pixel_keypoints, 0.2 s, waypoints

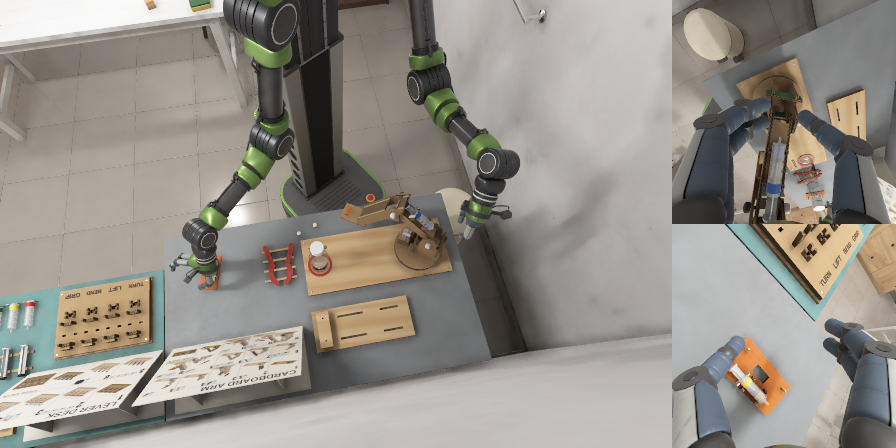R -477 169 1242, -64 42 64, -69 -67 -26, 88, tips 0 -53 145, 12 52 147, -12 52 147. L 367 10 1100, -2 42 91, -29 86 -41, 30, tips 0 24 145, 12 -23 146, -12 -23 146. Base. Camera 2096, -1 -37 -93

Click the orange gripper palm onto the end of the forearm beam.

R367558493367594495347554514t500500500i500500500m500500500 L641475500625517498627491502t500501500i500500500m500500500 B500500500
